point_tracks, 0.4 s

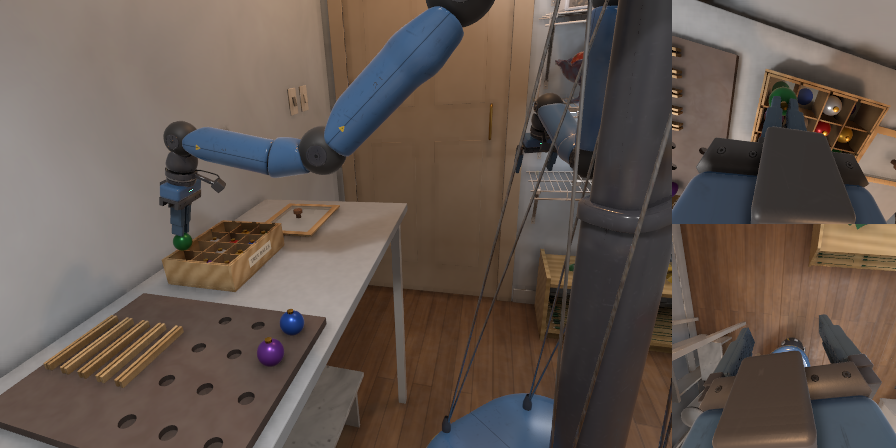R 667 -192 1373, 12 74 67, 99 -5 -12, 94. L -376 11 983, -18 88 43, 25 -38 89, 11. Base. Camera 477, -9 -92 -37
0: (539.9, 134.9, 1.293)
1: (514.6, 167.3, 1.380)
2: (550.0, 165.0, 1.366)
10: (180.3, 181.4, 0.931)
11: (183.2, 225.0, 0.997)
12: (175.7, 230.0, 0.969)
base: (0.000, 0.000, 0.000)

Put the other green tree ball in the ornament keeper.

0: (539.8, 134.9, 1.293)
1: (514.6, 167.3, 1.380)
2: (550.0, 165.0, 1.366)
10: (183.0, 196.3, 0.942)
11: (185.5, 238.5, 1.007)
12: (178.5, 243.6, 0.981)
